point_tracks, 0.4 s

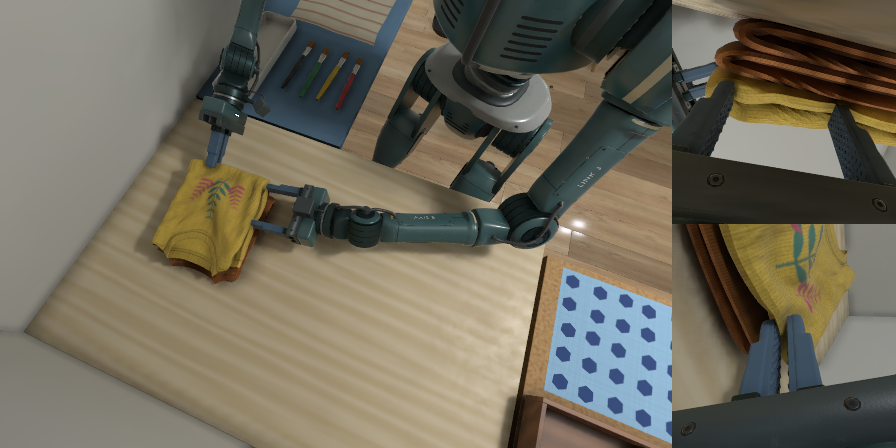R -259 -131 717, -28 95 11, -14 8 -99, 8. L -143 -36 690, -94 -21 26, -29 88 -37, 74. Base. Camera 684, 1 -38 -93
0: (226.7, 104.8, 0.704)
1: (215.9, 161.7, 0.731)
2: (209.5, 160.3, 0.704)
10: (319.5, 217.2, 0.658)
11: (256.0, 225.7, 0.673)
12: (273.0, 186.0, 0.707)
base: (0.000, 0.000, 0.000)

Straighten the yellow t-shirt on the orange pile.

0: (227.3, 106.2, 0.707)
1: (216.2, 162.7, 0.733)
2: (210.5, 161.5, 0.709)
10: (319.4, 217.2, 0.658)
11: (255.9, 225.8, 0.673)
12: (273.0, 186.0, 0.707)
